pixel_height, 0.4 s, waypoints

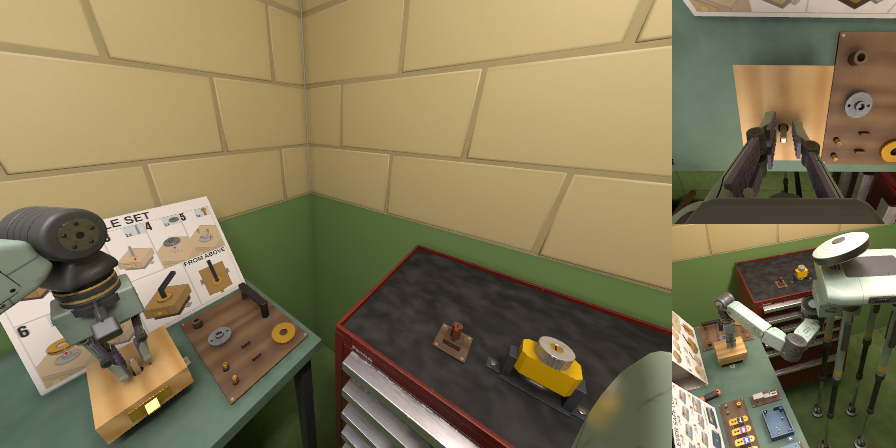R -357 378 256, 0 100 0, 65 0 76, 20. Base. Camera 474, 0 42 91, 100 0 0

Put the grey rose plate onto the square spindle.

R128351111
